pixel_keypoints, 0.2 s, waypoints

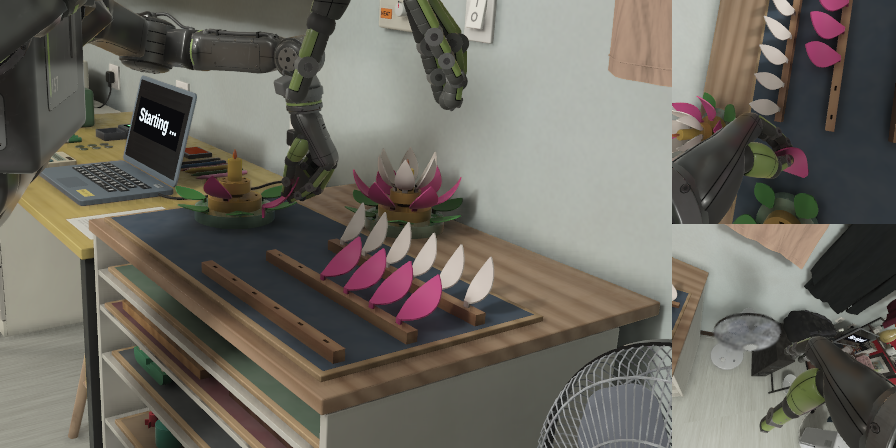R 29 -107 711, -3 96 29, 100 1 8, 96, tips 15 -12 123, 21 106 124, 4 106 125, -13 107 122, -28 104 102. L -75 -53 1485, -52 78 35, -83 -56 2, 0, tips 15 -42 124, 23 -54 125, 6 -53 125, -10 -41 57, -21 -40 52. Base. Camera 493, 4 -95 -29

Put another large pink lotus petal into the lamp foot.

R542102501462295500606300500 L472347516437427527446437524t502483494i498508497m499508496r499499499l500500500 B500500500
